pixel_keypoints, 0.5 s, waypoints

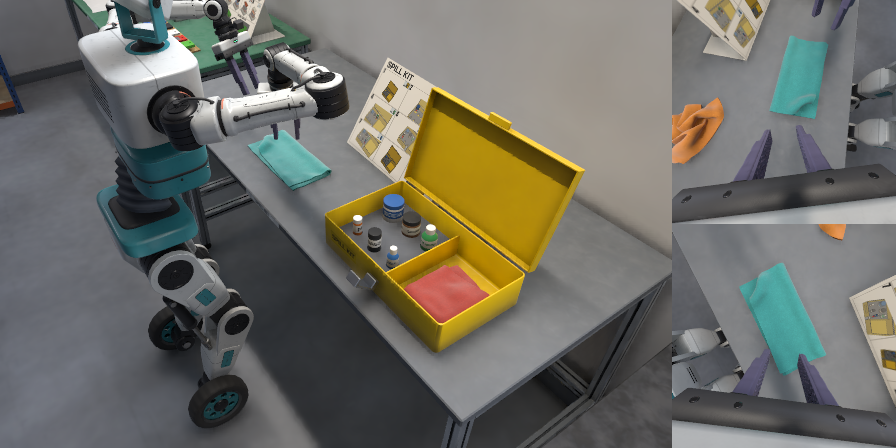R -144 -262 1602, 1 63 77, 100 0 -2, 51. L -278 -445 1798, 36 84 40, -59 53 -61, 45. Base. Camera 994, -1 -76 -65

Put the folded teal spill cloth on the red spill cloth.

R447316509437365510464367506 L399243500 B500500500
